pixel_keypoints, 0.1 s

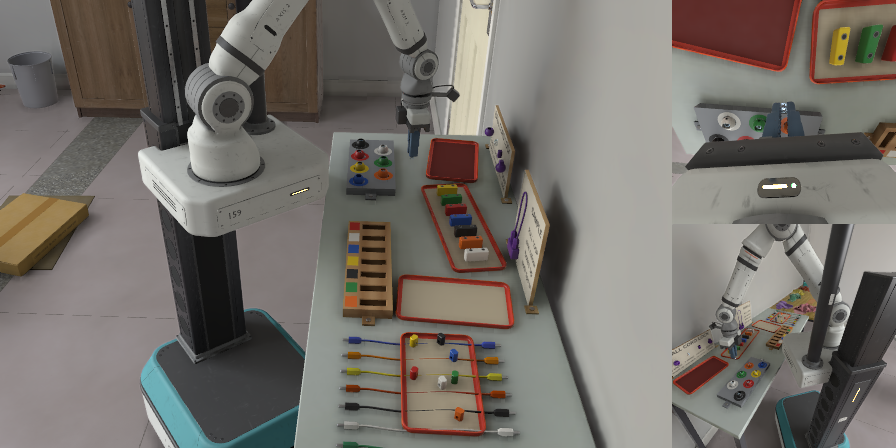R 189 -182 1642, 0 83 55, 12 55 -83, 8. Base. Camera 846, 0 -83 -56

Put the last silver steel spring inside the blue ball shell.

R555326490552390489554396492
